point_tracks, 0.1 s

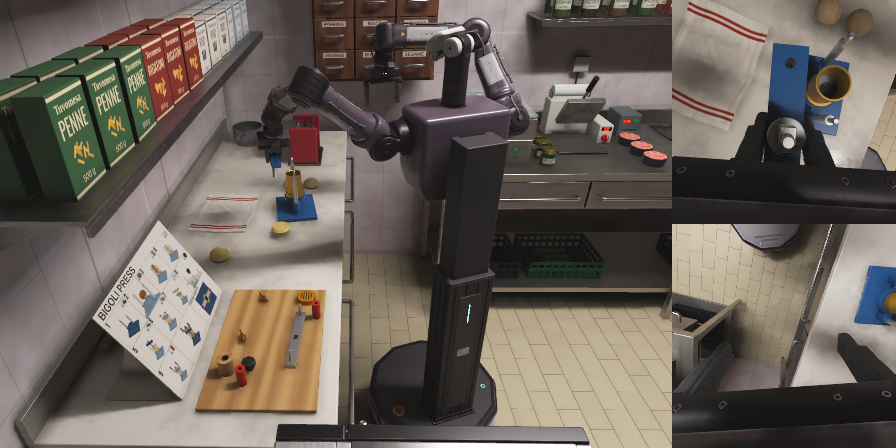R 171 -457 1822, 3 86 51, -95 18 -25, 110. L -228 -239 1789, -10 58 81, 97 -14 21, 33. Base. Camera 973, -2 -86 -51
0: (382.0, 66.9, 1.760)
1: (397.3, 98.0, 1.838)
2: (364.8, 101.9, 1.805)
10: (272.2, 133.4, 1.692)
11: (279.6, 156.5, 1.794)
12: (265.2, 158.1, 1.783)
base: (0.000, 0.000, 0.000)

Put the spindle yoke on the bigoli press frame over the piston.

0: (382.2, 66.9, 1.760)
1: (397.5, 98.0, 1.837)
2: (364.9, 101.9, 1.805)
10: (279.3, 124.4, 1.718)
11: (283.3, 147.9, 1.818)
12: (277.8, 148.3, 1.815)
